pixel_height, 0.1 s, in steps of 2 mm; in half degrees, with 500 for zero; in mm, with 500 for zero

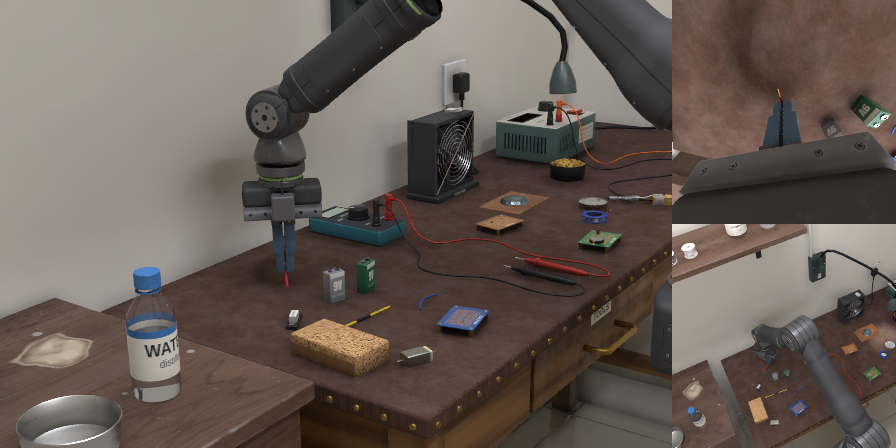R -89 517 1428, 0 100 0, 100 0 9, 2. Camera 1313, -1 31 95, 100 3 0

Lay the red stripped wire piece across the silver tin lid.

R287255403500500500498
